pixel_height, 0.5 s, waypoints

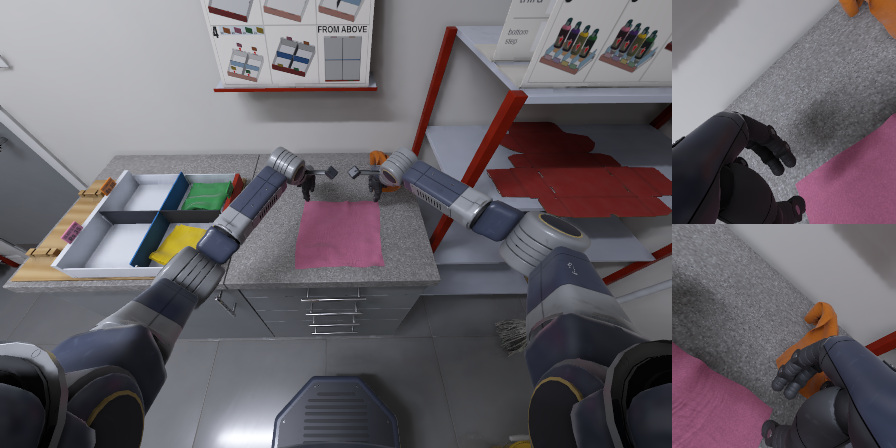R 126 572 569, 0 100 2, -5 -2 100, 28, tips 16 25 125, 24 68 125, 6 69 125, -10 40 66, -21 39 59. L -89 570 569, 0 100 2, -9 2 -100, 28, tips 15 -26 124, 23 -68 125, 6 -68 125, -10 -40 66, -21 -39 60. Base. Head 0 52. Camera 635, 0 79 61, 100 0 0

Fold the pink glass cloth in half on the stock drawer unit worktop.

R372199018499503500502t500499500i500501500m500501500r500500501l501500499 L310199021498496500502t500500500i500499500m500499500r500500500l500500500 B500500500
